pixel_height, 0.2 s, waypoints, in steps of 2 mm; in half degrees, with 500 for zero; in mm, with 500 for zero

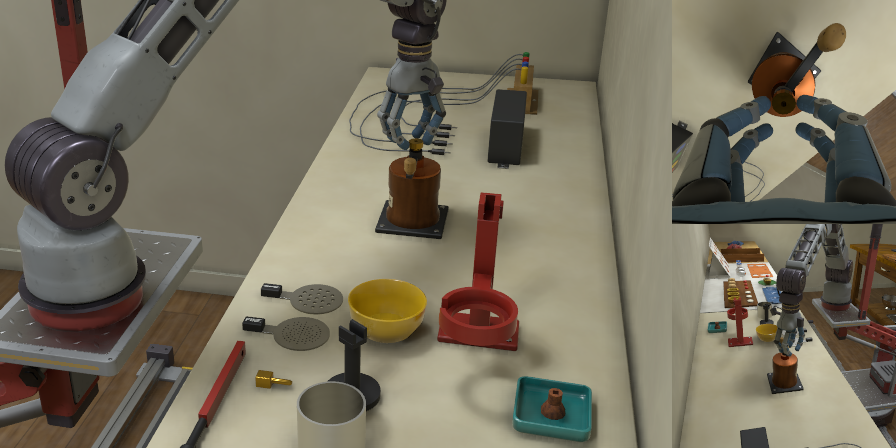R 136 633 1534, 0 100 0, -90 0 -44, 28, tips 18 -22 146, 18 22 146, -18 22 146, -18 -22 146. Camera 1619, 0 47 88, 100 0 0

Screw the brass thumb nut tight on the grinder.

R410135493500502500489t500504500i500495500m500495500r500504500
